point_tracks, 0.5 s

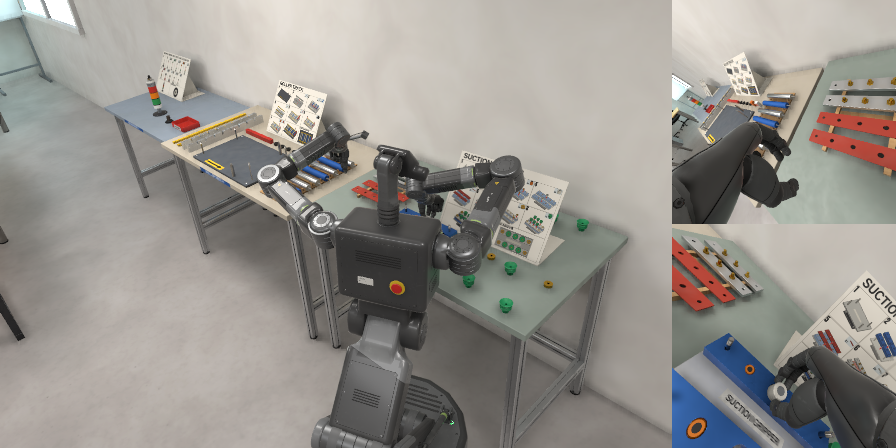R 345 -24 2008, 10 82 56, 62 -49 61, 20, tips 16 27 125, 25 63 126, 6 61 126, -10 43 56, -22 42 51. L 36 -231 2185, 11 83 55, 9 55 -83, 33, tips 15 -23 124, 23 -71 125, 6 -71 125, -10 -40 66, -22 -39 60. Base. Camera 2066, -11 -83 -55
0: (426.7, 189.1, 1.941)
1: (424.2, 219.2, 1.996)
2: (429.7, 213.9, 2.020)
3: (0.016, 0.027, 0.125)
4: (0.025, 0.063, 0.126)
5: (0.006, 0.061, 0.126)
6: (-0.010, 0.043, 0.056)
7: (-0.022, 0.042, 0.051)
10: (340.7, 139.5, 2.119)
11: (344.5, 169.4, 2.163)
12: (343.2, 163.4, 2.207)
13: (0.015, -0.023, 0.124)
14: (0.023, -0.071, 0.125)
15: (0.006, -0.071, 0.125)
16: (-0.010, -0.040, 0.066)
17: (-0.022, -0.039, 0.060)
base: (0.000, 0.000, 0.000)

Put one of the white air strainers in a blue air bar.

0: (428.2, 183.8, 1.926)
1: (424.4, 215.4, 1.975)
2: (432.4, 207.9, 2.011)
3: (0.016, 0.017, 0.125)
4: (0.025, 0.075, 0.126)
5: (0.006, 0.074, 0.126)
6: (-0.010, 0.042, 0.058)
7: (-0.022, 0.042, 0.054)
10: (340.7, 139.5, 2.119)
11: (344.6, 169.3, 2.163)
12: (343.2, 163.3, 2.207)
13: (0.015, -0.022, 0.124)
17: (-0.021, -0.039, 0.060)
